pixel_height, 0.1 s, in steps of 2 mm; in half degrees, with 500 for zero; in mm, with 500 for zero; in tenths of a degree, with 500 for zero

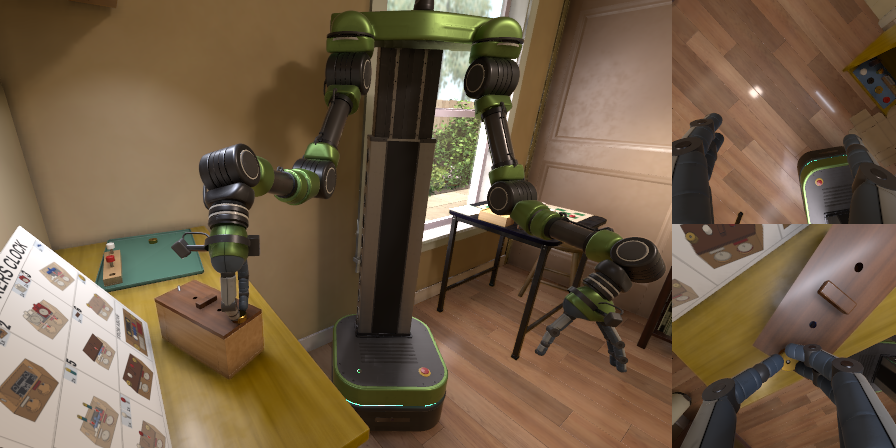R -161 325 454, 0 100 -1, -16 0 99, 6, tips 0 -9 143, 12 10 145, -12 19 146. L 547 491 554, -5 97 -23, -97 0 24, 126, tips 0 75 145, 12 -74 147, -12 -74 147. Base. Camera 1258, 1 34 94, 100 -3 0

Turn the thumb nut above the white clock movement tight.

R235305471500495500504t500494501i500505501m500498499 L578355383 B500500500
